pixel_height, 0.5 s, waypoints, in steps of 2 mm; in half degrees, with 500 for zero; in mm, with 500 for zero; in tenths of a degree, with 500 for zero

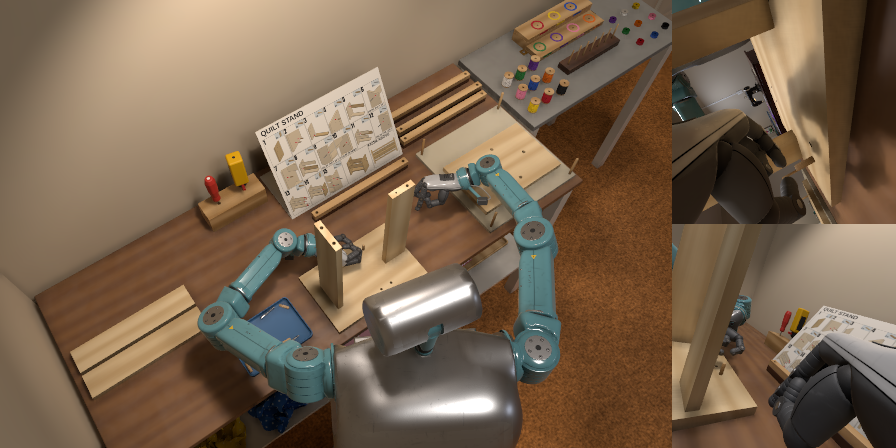R 206 1479 928, -51 81 -30, -86 -45 23, 0, tips 22 44 81, 17 47 124, 6 44 74. L 25 1523 834, 66 39 65, -70 -2 72, 6, tips 17 -31 107, 18 -62 108, 7 -43 74. Base. Camera 2397, -2 86 51, 100 2 0

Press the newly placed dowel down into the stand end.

R383206478529467488500t500501500i500502500m500500500 L333225459483484494501t500500500i500500500m500500500 B500500500
